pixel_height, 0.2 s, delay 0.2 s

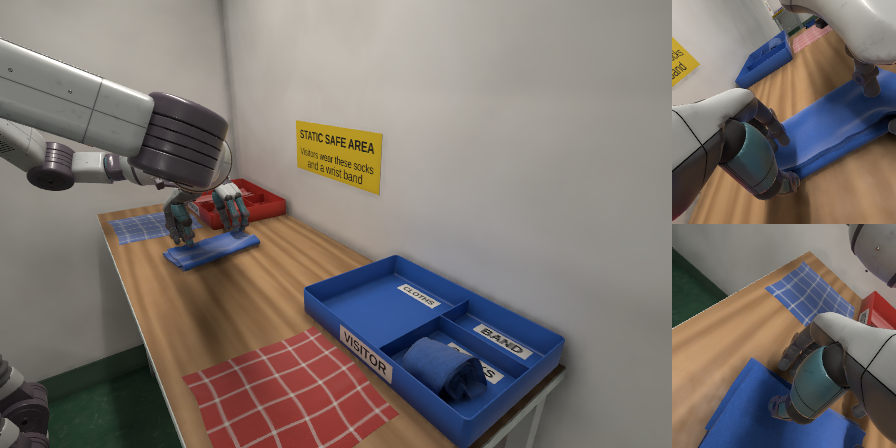R -444 430 986, 10 99 -9, -73 14 67, 42, tips 21 27 153, 30 89 155, 6 89 155. L -332 431 1100, 13 99 -11, -72 17 67, 43, tips 21 -26 154, 30 -90 154, 6 -90 155. Base. Camera 477, 0 36 93, 100 -1 0

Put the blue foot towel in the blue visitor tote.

R183239042500500500500t500500500i500501500m500500500 L232225043500501499499t500500500i500500500m500500500 B500500500
